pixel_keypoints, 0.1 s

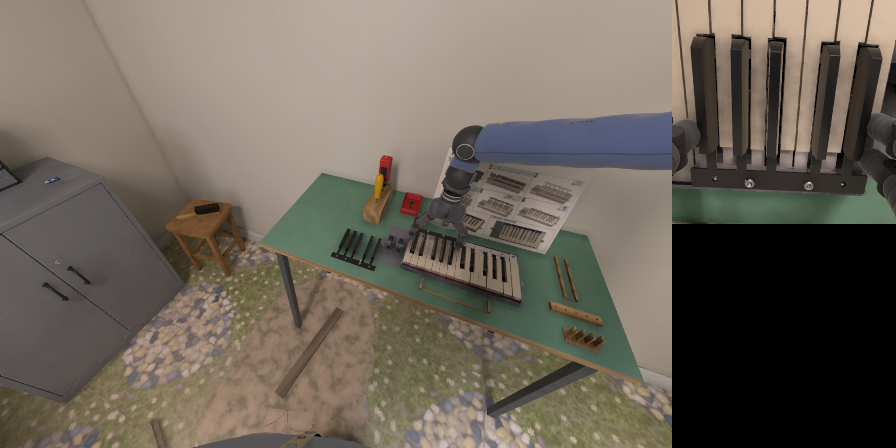R 350 53 883, 0 73 68, -91 -28 30, 128, tips 0 -77 176, 15 73 178, -15 73 178. Base. Camera 704, -1 -73 -69

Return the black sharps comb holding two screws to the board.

R607483504616530506578514501t500515502i500490501m500488501 B500500500
